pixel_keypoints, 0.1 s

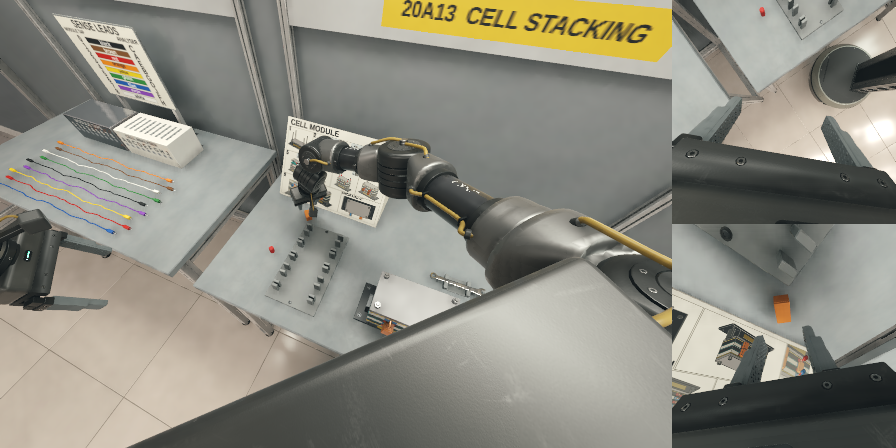R -103 -72 880, -14 31 94, -91 34 -25, 46. L -445 97 458, 32 37 88, 36 81 -47, 100. Base. Camera 1600, 0 -59 -81

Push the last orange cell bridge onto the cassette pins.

R472453518479469515463478516 L168553501 B500500500
